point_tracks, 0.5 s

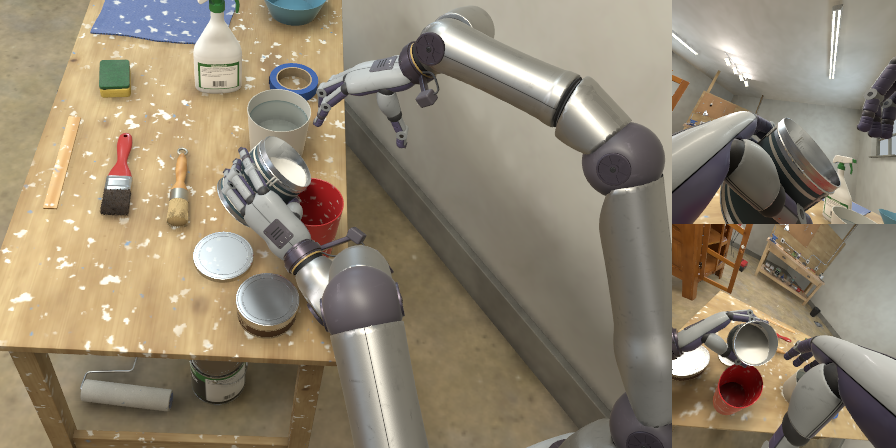R 41 -157 1210, -11 64 76, -94 -32 13, 106, tips 16 -20 132, 29 122 133, 5 124 134, -18 124 129. L -116 -77 1236, -20 -59 78, 70 48 53, 103, tips 15 9 136, 28 -115 137, 5 -108 138, -17 -110 134. Camera 1108, 11 -64 -76
0: (370.2, 71.1, 1.119)
1: (395.4, 140.1, 1.202)
2: (324.1, 117.2, 1.218)
3: (0.016, -0.020, 0.132)
4: (0.029, 0.122, 0.133)
5: (0.005, 0.124, 0.134)
6: (-0.018, 0.124, 0.129)
10: (275.8, 218.9, 1.142)
11: (293.1, 195.5, 1.269)
12: (238.5, 158.4, 1.203)
13: (0.015, 0.009, 0.136)
14: (0.028, -0.115, 0.137)
15: (0.005, -0.108, 0.138)
16: (-0.017, -0.110, 0.134)

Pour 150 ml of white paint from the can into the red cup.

0: (370.1, 71.2, 1.118)
1: (395.2, 140.3, 1.202)
2: (324.1, 117.4, 1.218)
3: (0.017, -0.019, 0.132)
5: (0.005, 0.123, 0.134)
6: (-0.018, 0.123, 0.130)
10: (279.6, 218.2, 1.141)
11: (288.6, 195.7, 1.266)
12: (246.0, 158.5, 1.204)
13: (0.018, -0.032, 0.139)
14: (0.027, -0.091, 0.142)
15: (0.005, -0.089, 0.137)
16: (-0.017, -0.106, 0.135)
